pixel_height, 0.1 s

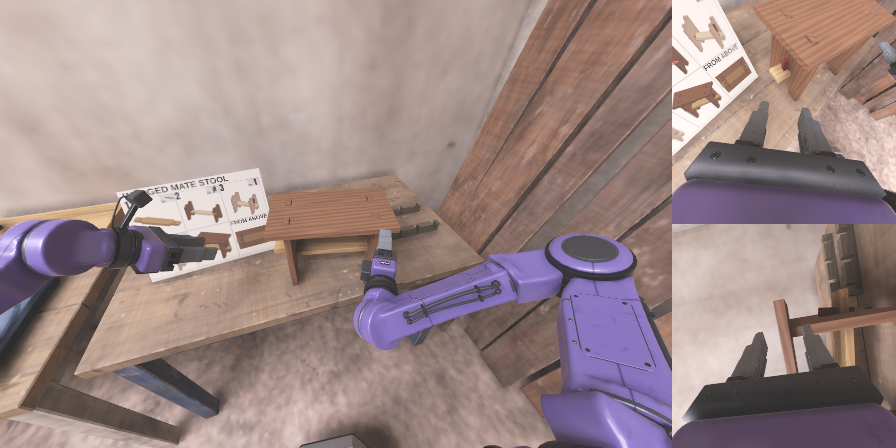R 121 406 399, 20 0 98, 0 100 0, 50. L -294 365 342, 48 64 59, 78 -1 -62, 42. Base. Head -9 41. Camera 634, 0 65 76, 100 0 0

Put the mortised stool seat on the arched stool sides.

R390242228500507500500 L203247269 B500500500
